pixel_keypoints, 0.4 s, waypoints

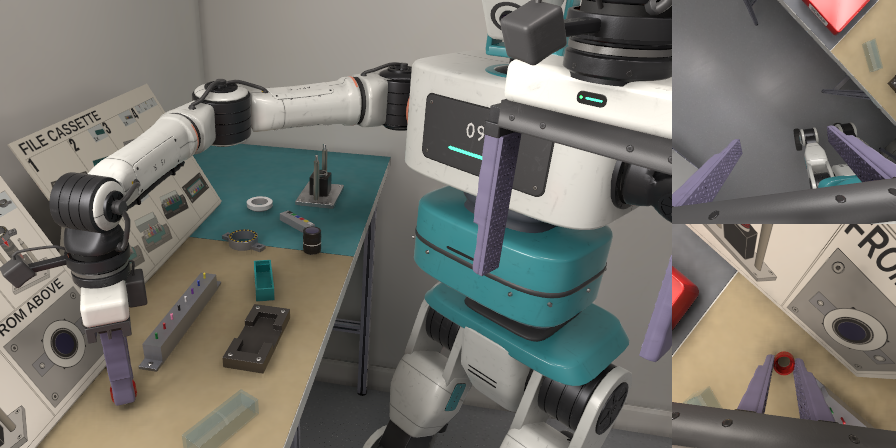R -277 208 739, -2 90 45, -36 -42 83, 30. L 172 53 429, -2 90 44, -64 -35 68, 128. Base. Camera 1404, 2 -90 -44

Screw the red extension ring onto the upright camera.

R267574470283702489282688456 B500500500
